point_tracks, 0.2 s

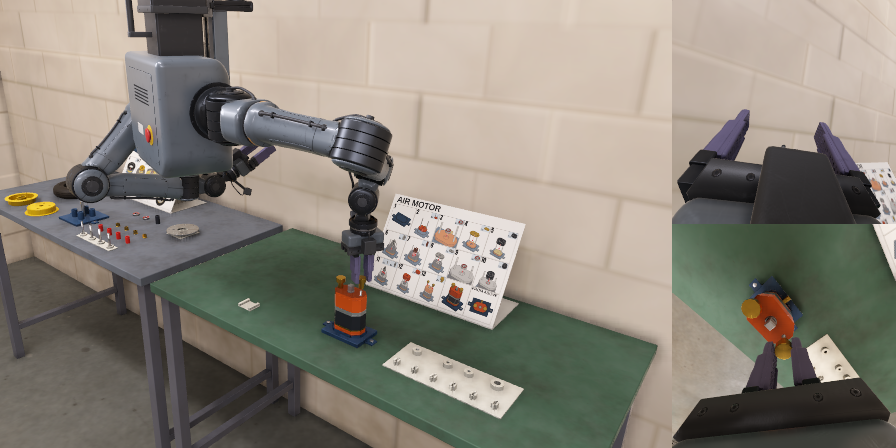R 64 132 1406, -1 94 35, 93 -12 35, 23. L -231 -252 1795, 74 -62 25, 52 31 -80, 94. Base. Camera 1640, 2 -94 -35
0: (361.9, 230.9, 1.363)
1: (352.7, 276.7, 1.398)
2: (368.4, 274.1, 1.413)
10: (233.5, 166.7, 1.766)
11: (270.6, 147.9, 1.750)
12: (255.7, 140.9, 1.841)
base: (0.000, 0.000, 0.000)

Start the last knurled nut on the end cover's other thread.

0: (362.4, 231.3, 1.364)
1: (356.9, 276.4, 1.402)
2: (364.3, 275.2, 1.409)
